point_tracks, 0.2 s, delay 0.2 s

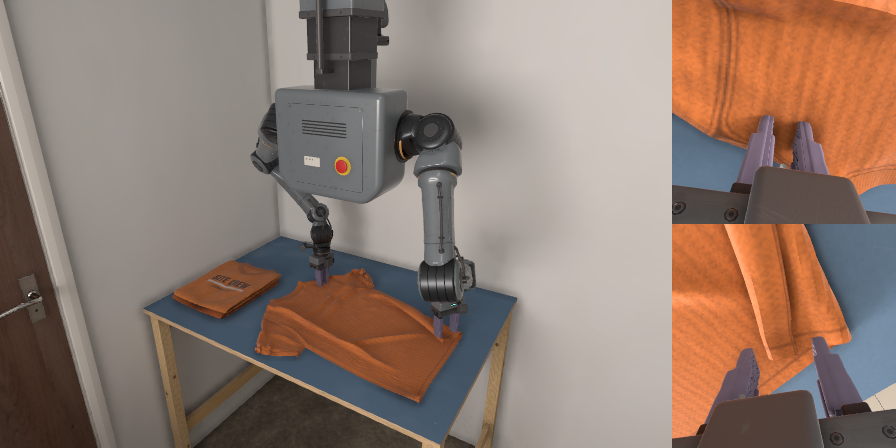R 351 340 1442, 2 93 36, 91 -17 39, 50. L -55 230 1814, 1 93 36, -68 27 -68, 20. Base. Camera 892, -1 -93 -37
0: (447.5, 296.5, 1.399)
1: (435.7, 332.1, 1.429)
2: (453.5, 326.4, 1.456)
10: (320.7, 253.1, 1.771)
11: (317.8, 282.0, 1.800)
12: (324.8, 278.4, 1.828)
base: (0.000, 0.000, 0.000)

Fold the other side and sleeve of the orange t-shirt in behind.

0: (446.5, 301.2, 1.405)
1: (435.8, 336.2, 1.436)
2: (451.7, 331.0, 1.461)
10: (320.7, 253.8, 1.771)
11: (317.8, 282.6, 1.801)
12: (324.9, 279.0, 1.829)
